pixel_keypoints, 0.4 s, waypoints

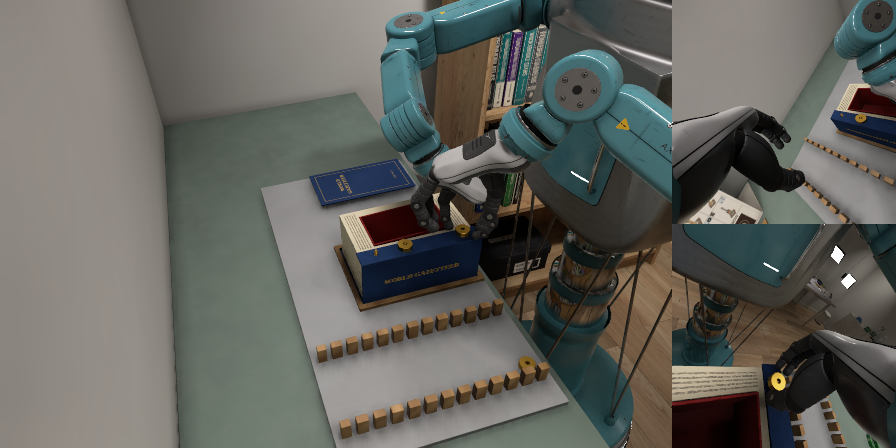R 228 5 944, 6 77 64, 92 21 -34, 35, tips 15 22 124, 24 72 125, 7 72 125. L 157 -4 679, 5 77 64, 99 6 -16, 46, tips 15 -16 124, 24 -77 125, 7 -77 125. Base. Camera 748, -5 -77 -64

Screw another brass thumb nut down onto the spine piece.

R633419499612506487638499514t500503500i500497500m500498500 L630372500644496500596491499t500500500i500500500m500500500
